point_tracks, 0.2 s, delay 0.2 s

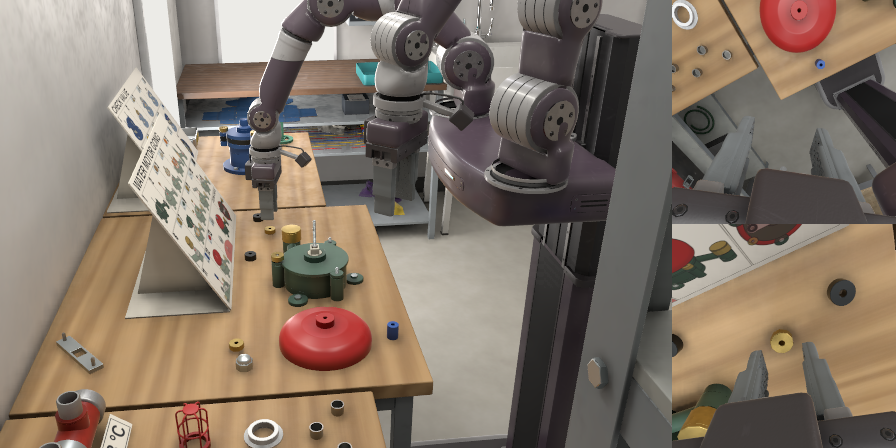R -151 -31 1529, 1 90 44, 10 -44 89, 35. L 85 -37 973, 0 90 44, 53 -37 76, 54. Base. Camera 1545, -1 -90 -43
0: (265.3, 159.6, 1.476)
1: (265.8, 214.6, 1.504)
2: (270.4, 204.4, 1.553)
10: (397.5, 116.7, 0.920)
11: (405.6, 188.8, 1.001)
12: (381.8, 206.4, 0.945)
base: (0.000, 0.000, 0.000)

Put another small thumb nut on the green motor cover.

0: (265.9, 169.3, 1.485)
1: (266.2, 224.3, 1.510)
2: (271.1, 213.2, 1.563)
10: (397.3, 116.6, 0.921)
11: (405.5, 188.7, 1.001)
12: (381.7, 206.3, 0.945)
